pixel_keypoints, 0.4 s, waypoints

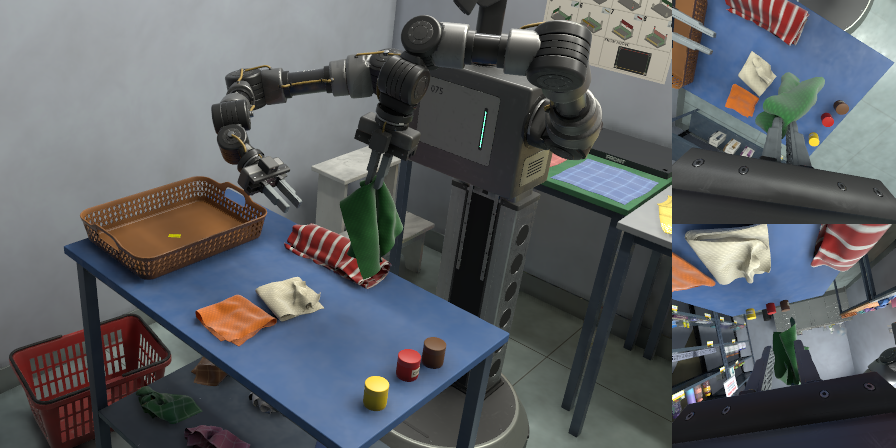R -102 -45 1687, 65 67 -36, 68 -29 67, 28. L 75 -85 1470, -23 84 49, 86 41 -30, 8. Base. Camera 947, 7 -88 -47

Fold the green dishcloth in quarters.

R421417500 L550348496539435497531428498 B500500500
